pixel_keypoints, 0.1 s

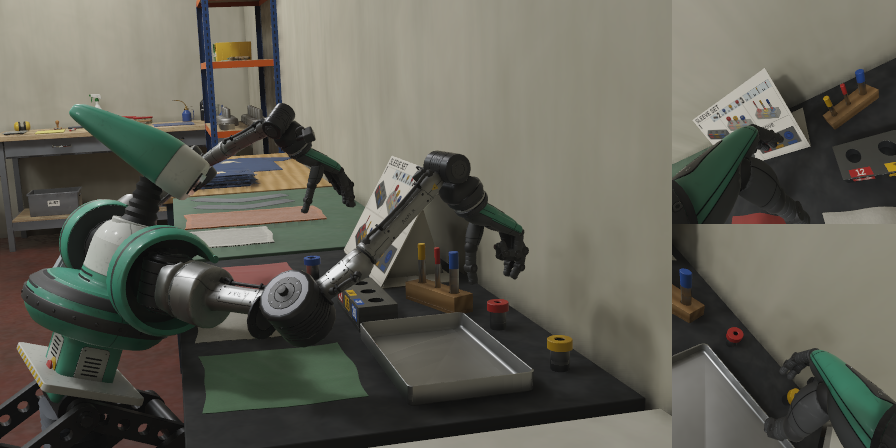R 271 85 1439, 3 98 19, 89 -12 44, 65, tips 15 7 124, 24 86 125, 6 87 125, -10 40 66, -22 39 60. L -17 -43 1871, 4 98 19, -87 13 -48, 96, tips 15 12 123, 21 -106 124, 4 -106 125, -13 -107 122, -28 -104 102. Base. Camera 526, -5 -98 -19

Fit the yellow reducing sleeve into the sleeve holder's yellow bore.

R673483493652590498693582488t500506500i500496500m500498500r500500499l501500499 L489391500
